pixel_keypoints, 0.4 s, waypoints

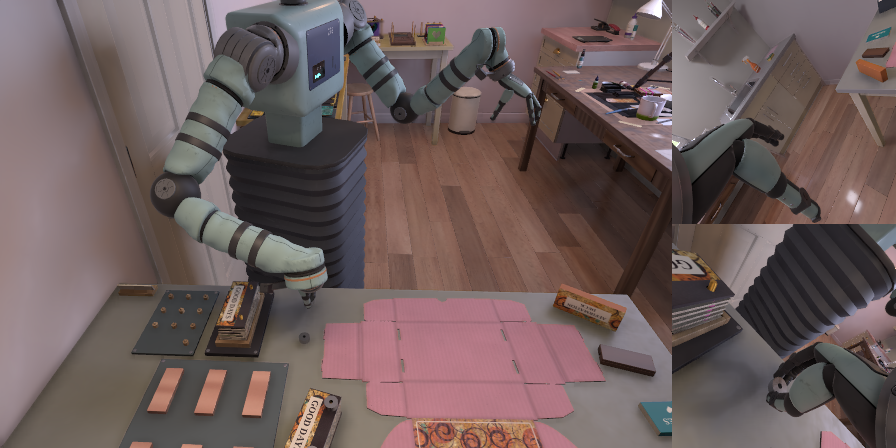R -60 170 932, 3 82 57, 5 -57 82, 16, tips 13 26 104, 20 54 105, 6 55 105. L 467 -277 1096, 2 82 57, -92 -21 34, 81, tips 13 10 103, 18 -89 104, 3 -90 105. Base. Camera 1519, -3 -82 -57

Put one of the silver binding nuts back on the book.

R462522469466593478465583465t501508498i499496499m500496499 B500500500
